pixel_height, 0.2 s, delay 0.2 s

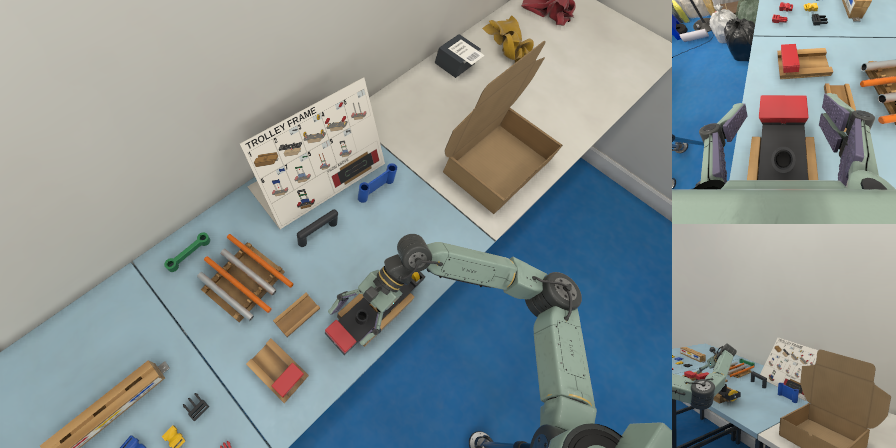R 66 1022 247, -57 63 -52, -68 -1 74, 92. Base. Camera 1142, 3 89 46, 100 -3 0

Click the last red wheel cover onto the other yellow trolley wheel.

R324336121499497500470 B500500500
